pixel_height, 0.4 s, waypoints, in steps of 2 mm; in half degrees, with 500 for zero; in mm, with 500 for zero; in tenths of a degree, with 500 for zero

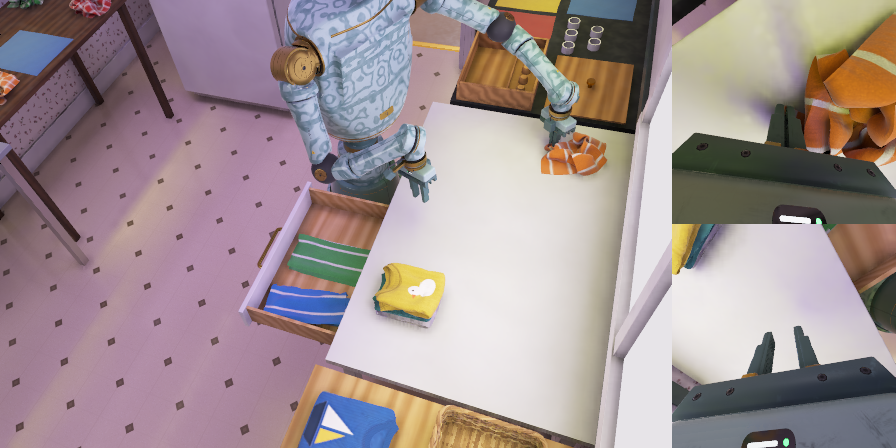R 96 1336 1119, 11 98 -13, -65 18 74, 28. L 566 1466 1415, 3 100 -3, 50 -4 -87, 2. Base. Camera 2279, -9 79 61, 99 11 0

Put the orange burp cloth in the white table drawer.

R420194471 L550138411495495498501 B500500500
